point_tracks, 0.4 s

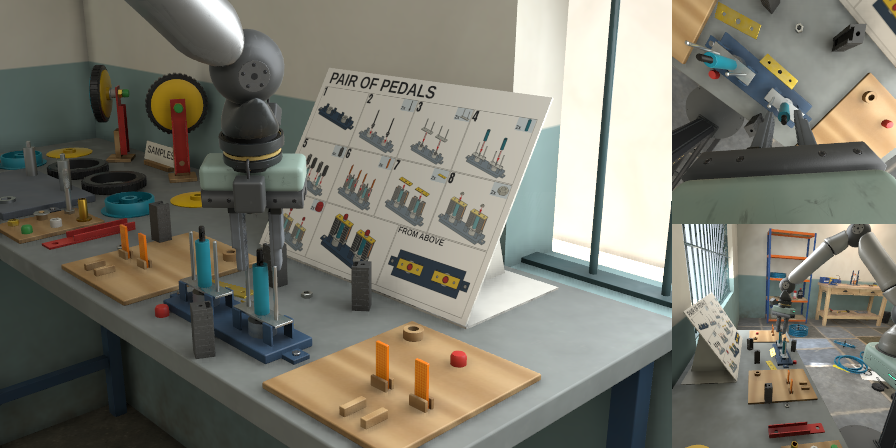R -88 39 972, 2 90 44, 100 1 -6, 28. Camera 1196, -1 -95 -30
0: (252.0, 159.5, 0.919)
1: (237.7, 256.8, 0.973)
2: (279.2, 257.4, 0.970)

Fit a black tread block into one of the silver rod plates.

0: (229.8, 125.8, 0.905)
1: (221.4, 226.1, 0.962)
2: (259.0, 231.0, 0.944)
